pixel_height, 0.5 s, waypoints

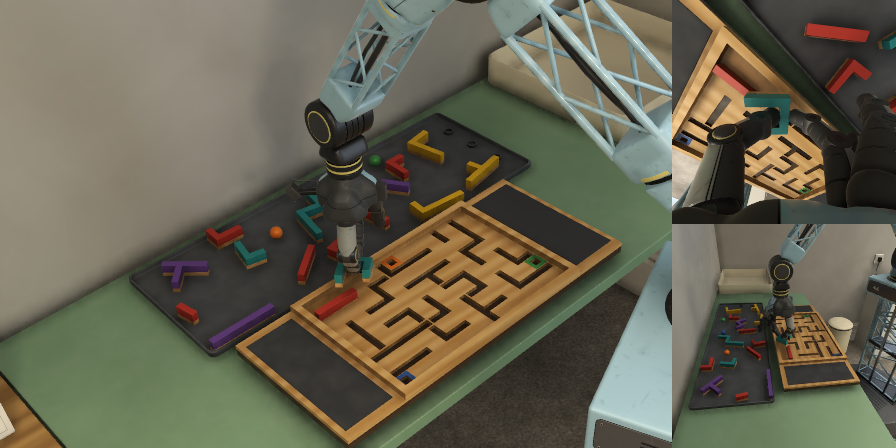R -46 1131 1368, 3 100 -3, 16 2 99, 9, tips 0 -16 176, 30 101 173, 0 15 178, -30 106 172. Base. Camera 1231, -4 61 79, 100 7 0

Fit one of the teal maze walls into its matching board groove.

R441251100491558500491t500506498i500500500m500491497r500500500 B500500500
